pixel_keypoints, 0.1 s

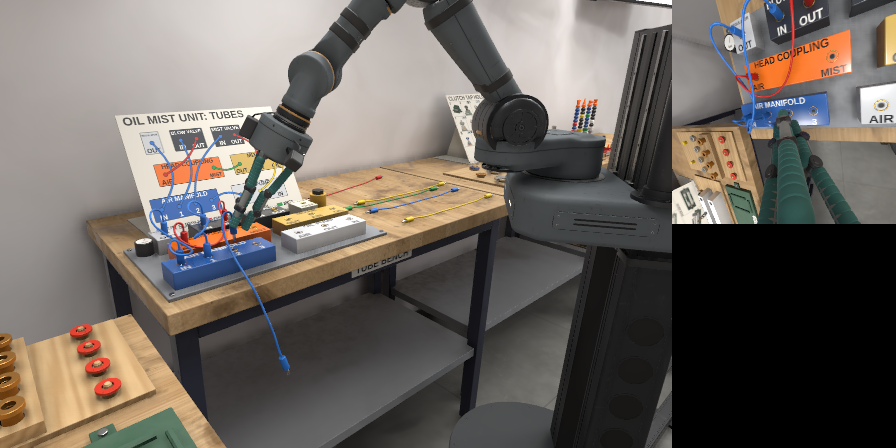R -180 -7 826, -49 84 22, 31 -8 95, 15. Base. Camera 1184, 0 -94 -33

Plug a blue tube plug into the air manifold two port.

R432409500400494504407492496
